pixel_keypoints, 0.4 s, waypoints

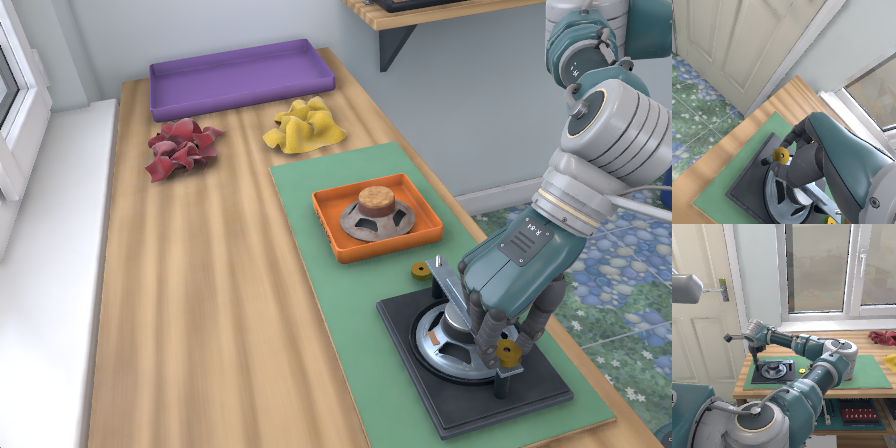R 165 122 535, 7 80 60, -89 32 -32, 10, tips 15 29 124, 15 64 125, 7 45 62, -10 42 56, -22 41 51. Camera 521, -8 -80 -59

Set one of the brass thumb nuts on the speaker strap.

R685546502683677503654699501t500497500i500503500m500500500r500500500l501500501
